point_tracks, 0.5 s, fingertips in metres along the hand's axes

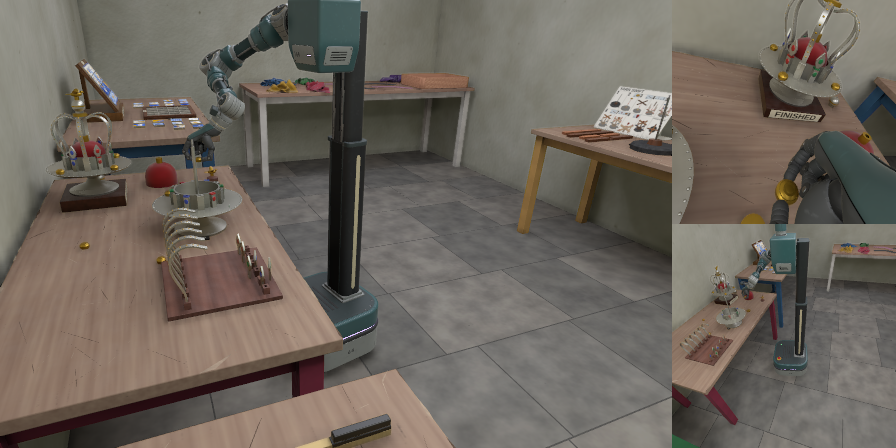R -469 -208 1530, -6 99 14, -99 -7 11, 10, tips 18 29 106, 18 64 108, 6 44 64, -10 42 57, -22 42 52. Base. Camera 1308, 3 -92 -40
0: (198.0, 126.1, 1.513)
1: (201.8, 162.2, 1.528)
2: (193.3, 161.7, 1.532)
3 thumb: (0.018, 0.029, 0.106)
4 index: (0.018, 0.064, 0.108)
5 middle: (0.006, 0.044, 0.064)
6 ring: (-0.010, 0.042, 0.057)
7 little: (-0.022, 0.042, 0.052)
base: (0.000, 0.000, 0.000)

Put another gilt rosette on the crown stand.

0: (215.7, 143.2, 1.438)
1: (219.0, 181.0, 1.455)
2: (210.8, 180.4, 1.458)
3 thumb: (0.017, 0.031, 0.105)
4 index: (0.018, 0.060, 0.106)
5 middle: (0.006, 0.044, 0.066)
6 ring: (-0.010, 0.042, 0.058)
7 little: (-0.021, 0.041, 0.053)
